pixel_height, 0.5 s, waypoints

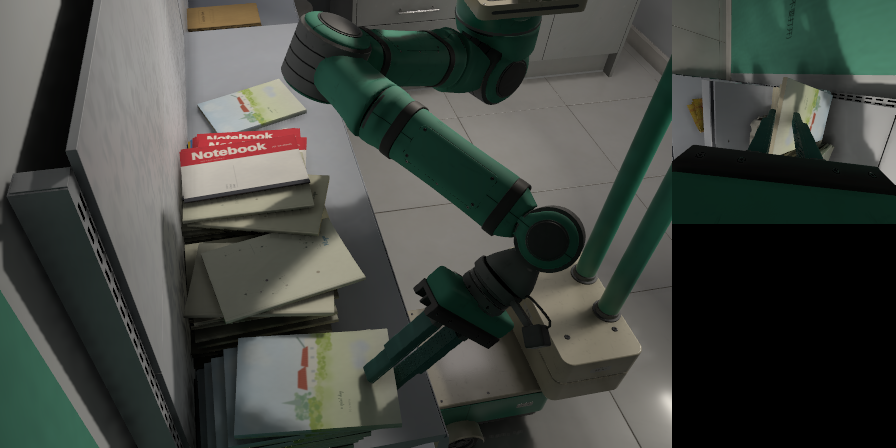R 69 704 411, -67 71 -24, -71 -70 -10, 31. Camera 802, 1 72 70, 100 -1 0

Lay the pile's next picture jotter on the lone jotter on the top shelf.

R369337201501499498469
